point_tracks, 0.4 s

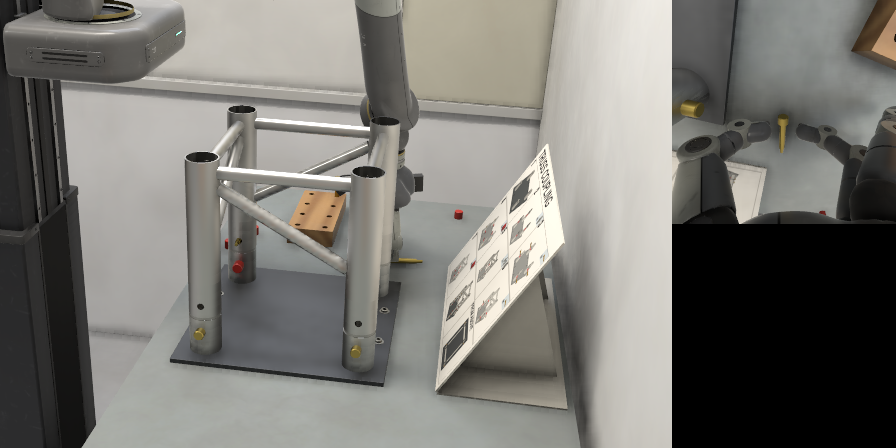R 95 49 1730, 0 90 44, -12 -44 89, 29, tips 0 -28 158, 30 125 157, 0 25 160, -30 124 157. Base. Camera 775, 4 -91 -41
0: (386.5, 191.0, 1.677)
1: (387.2, 254.9, 1.708)
2: (382.9, 242.8, 1.752)
3: (0.000, -0.028, 0.158)
4: (0.030, 0.125, 0.157)
5: (0.000, 0.025, 0.160)
6: (-0.030, 0.124, 0.157)
base: (0.000, 0.000, 0.000)

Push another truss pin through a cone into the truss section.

0: (385.9, 202.9, 1.687)
1: (385.7, 265.7, 1.720)
2: (381.8, 254.3, 1.761)
3: (0.000, -0.027, 0.158)
4: (0.030, 0.125, 0.156)
5: (0.000, 0.024, 0.160)
6: (-0.030, 0.125, 0.157)
